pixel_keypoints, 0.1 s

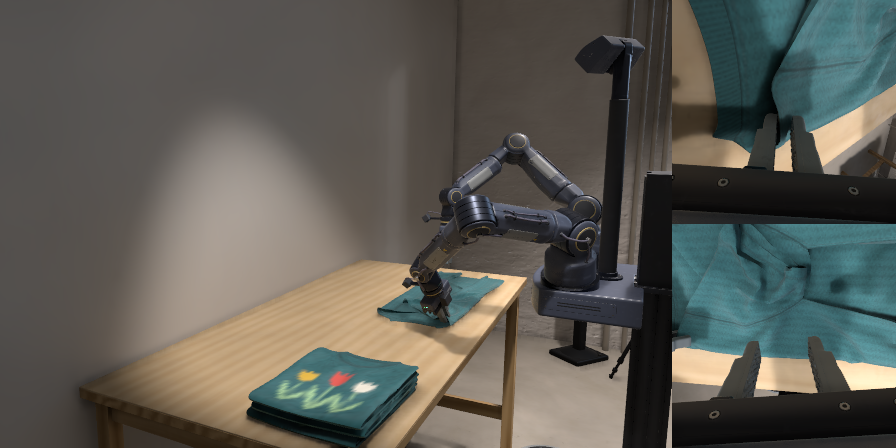R 394 128 2010, -5 100 3, 40 -1 92, 43. L 348 296 1817, 39 74 55, 55 -66 51, 12. Base. Camera 604, 0 -99 -16

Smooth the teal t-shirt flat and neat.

R612502500 L595599499608634498605641500 B500500500
